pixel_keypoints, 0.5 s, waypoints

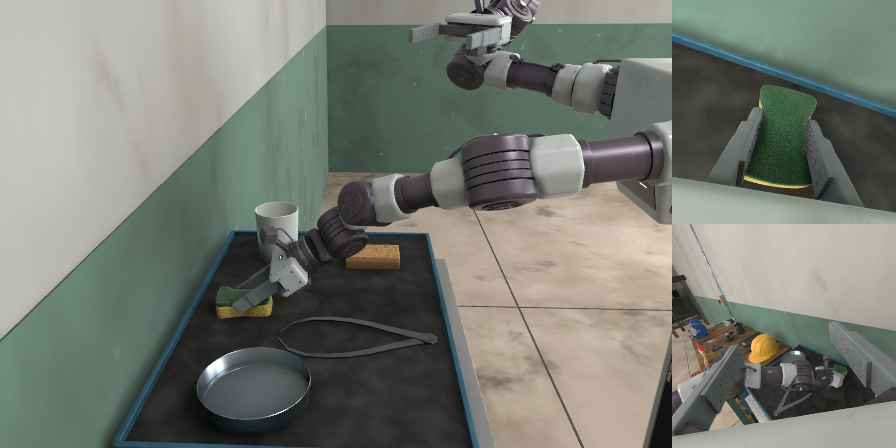R 181 -315 975, -67 35 -65, -74 -29 61, 104. L -175 137 1031, -82 54 18, -5 -38 92, 47. Camera 541, -1 -92 -39

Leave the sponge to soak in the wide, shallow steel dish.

R641208500637227500575217500 L464562501412602499408628504
